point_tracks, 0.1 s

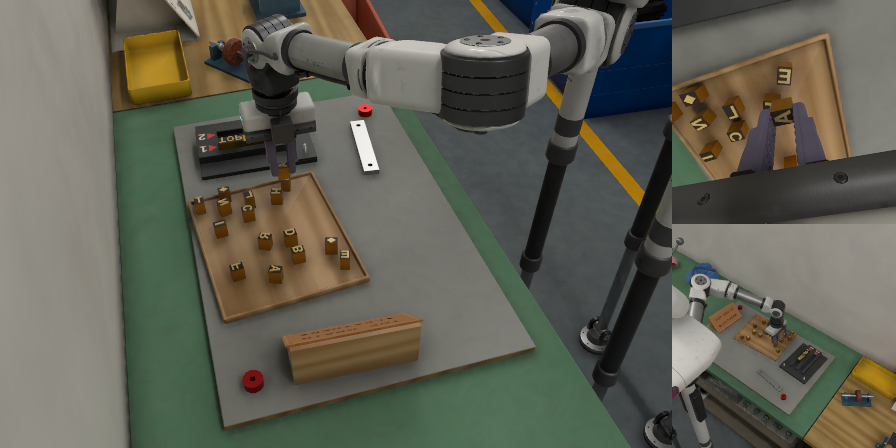R -88 -96 1105, 3 73 69, 97 -19 17, 18. Base. Camera 772, -3 -73 -68
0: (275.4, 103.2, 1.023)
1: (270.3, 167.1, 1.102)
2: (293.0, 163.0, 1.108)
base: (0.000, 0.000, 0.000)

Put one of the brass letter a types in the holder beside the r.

0: (271.9, 86.1, 1.057)
1: (273.3, 149.5, 1.136)
2: (282.6, 144.6, 1.145)
